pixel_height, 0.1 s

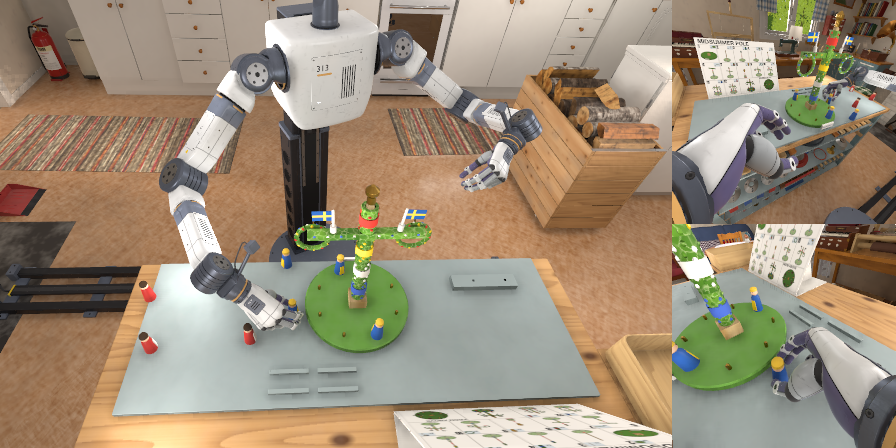R -78 843 505, 50 78 38, 61 0 -79, 32, tips 15 23 125, 24 71 125, 6 71 126, -10 40 66, -22 39 59. L 390 676 829, -72 70 -3, 9 13 99, 36, tips 15 -21 125, 24 -73 125, 6 -72 125, -10 -40 66, -22 -39 59. Base. Camera 891, 3 72 69, 100 -4 0

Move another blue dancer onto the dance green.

R291308047500500500491t500505500i500495500m500494500r500500500l501500499 L465179215500500500499t500499500m500500500r500500500l500500500 B500500500
